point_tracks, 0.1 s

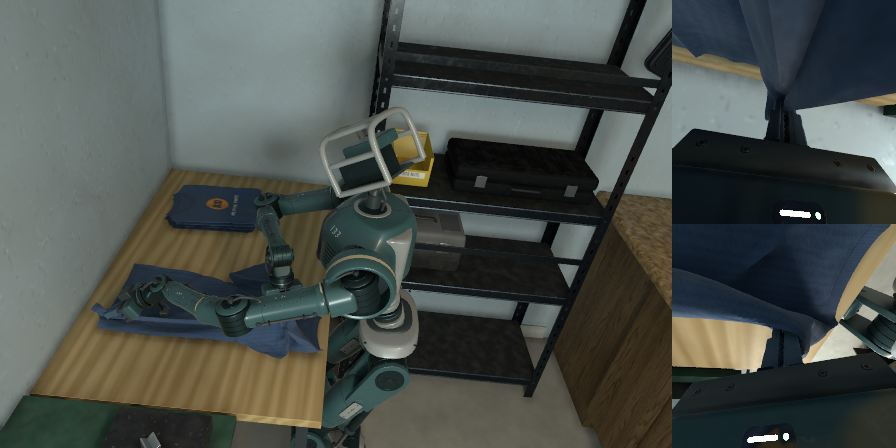R -153 285 1602, 1 94 34, 92 -14 36, 3. L -660 259 1592, -87 39 30, -4 55 -83, 3. Base. Camera 2025, 9 -83 -55
0: (281.1, 283.2, 1.561)
1: (279.0, 321.0, 1.598)
2: (286.7, 319.4, 1.606)
10: (139.9, 297.6, 1.555)
11: (107.0, 314.8, 1.582)
12: (110.1, 309.3, 1.601)
base: (0.000, 0.000, 0.000)

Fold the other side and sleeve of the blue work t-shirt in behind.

0: (280.4, 281.5, 1.547)
1: (278.7, 320.5, 1.578)
2: (285.7, 319.0, 1.586)
10: (138.5, 297.4, 1.541)
11: (105.2, 314.7, 1.567)
12: (108.3, 309.2, 1.587)
